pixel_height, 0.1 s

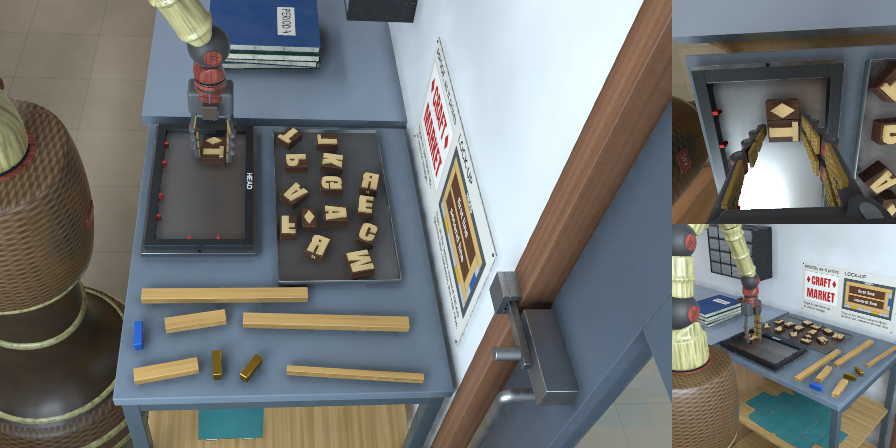R -166 1156 1157, 0 100 0, 100 0 7, 57. Base. Camera 1197, 7 77 64, 100 -9 0

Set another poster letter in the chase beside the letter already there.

R213145052500500500507 B500500500
